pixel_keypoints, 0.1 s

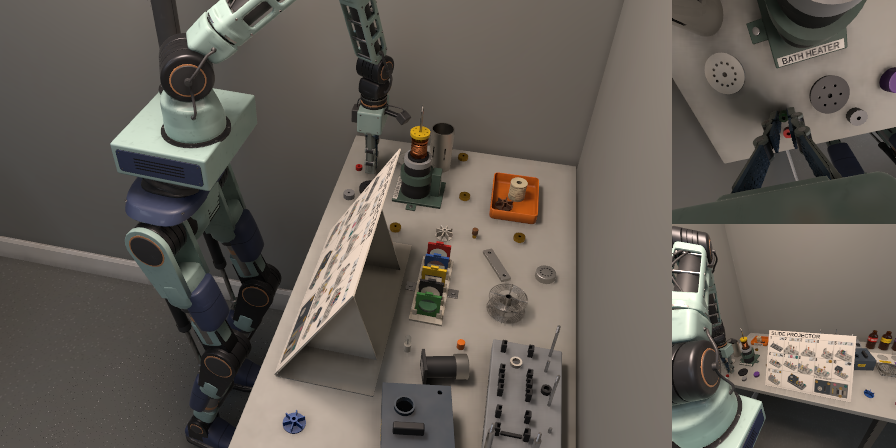R 91 -154 1806, 0 74 67, -25 65 -72, 14. Base. Camera 1109, 0 -75 -66

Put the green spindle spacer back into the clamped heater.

R536339492536395489534402495 B500500500
